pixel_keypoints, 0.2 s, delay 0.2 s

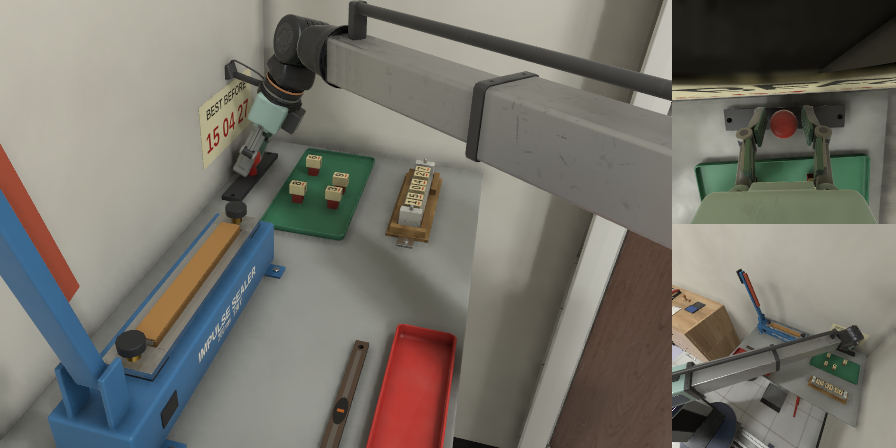R -146 -109 1011, -44 69 58, 27 -51 82, 45. Base. Camera 1345, 4 -84 -54

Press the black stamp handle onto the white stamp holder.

R440317500409410511417395489
